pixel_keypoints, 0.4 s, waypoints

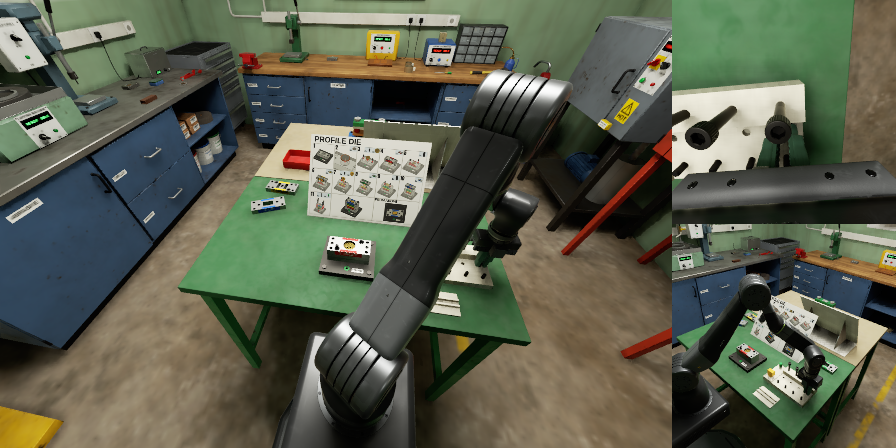R 451 119 791, 0 72 70, 99 11 -12, 10. Base. Camera 1538, 0 -71 -70

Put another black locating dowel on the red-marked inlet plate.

R662513491641553491648554493 B500500500
